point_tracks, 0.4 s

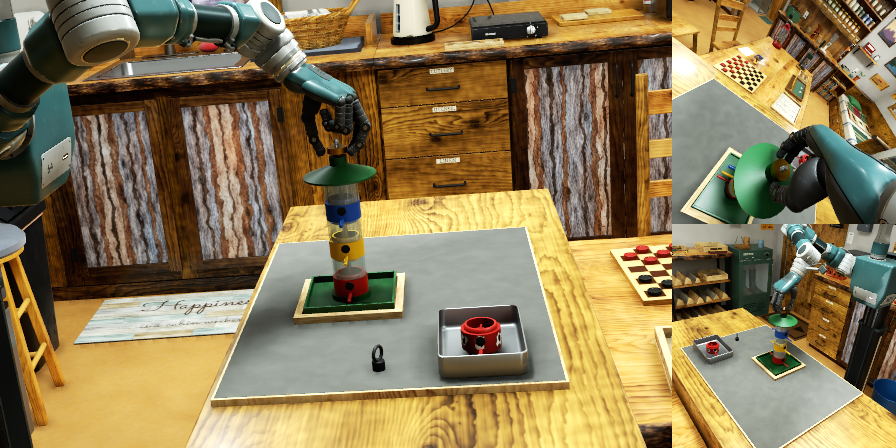R 0 -121 1643, 9 95 30, 99 -5 -14, 34, tips 15 22 124, 24 71 125, 6 71 125, -10 41 64, -21 39 56. Base. Camera 644, -10 -95 -30
0: (328.0, 69.4, 1.608)
1: (318.1, 146.8, 1.647)
2: (352.2, 144.7, 1.640)
3: (0.015, 0.022, 0.124)
4: (0.024, 0.071, 0.125)
5: (0.006, 0.071, 0.125)
6: (-0.010, 0.041, 0.064)
7: (-0.021, 0.039, 0.056)
base: (0.000, 0.000, 0.000)

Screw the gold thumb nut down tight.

0: (328.2, 69.5, 1.607)
1: (323.3, 148.7, 1.633)
2: (348.2, 143.0, 1.653)
3: (0.015, 0.027, 0.124)
4: (0.024, 0.067, 0.125)
5: (0.006, 0.067, 0.125)
6: (-0.010, 0.040, 0.065)
7: (-0.021, 0.039, 0.059)
